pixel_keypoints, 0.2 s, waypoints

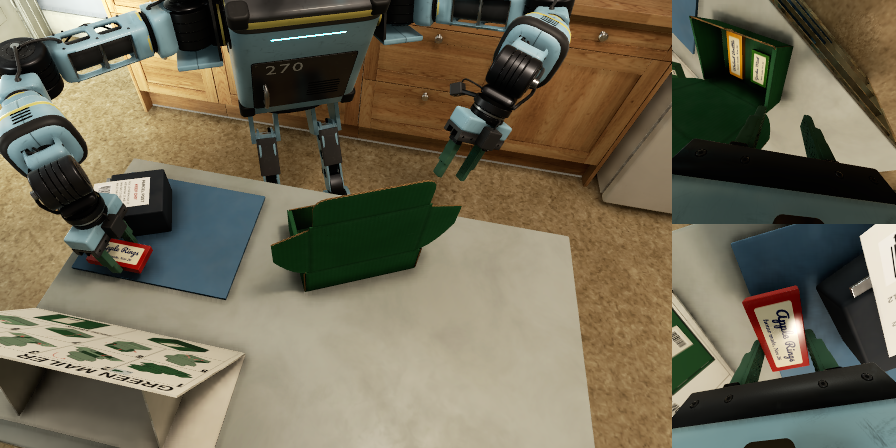R -422 58 897, 11 60 79, 19 -79 58, 56. L 226 -102 887, -38 76 52, 86 8 50, 50. Base. Camera 1714, 3 -59 -81

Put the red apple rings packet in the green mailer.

R242457436268541445286498441 L647340500 B500500500
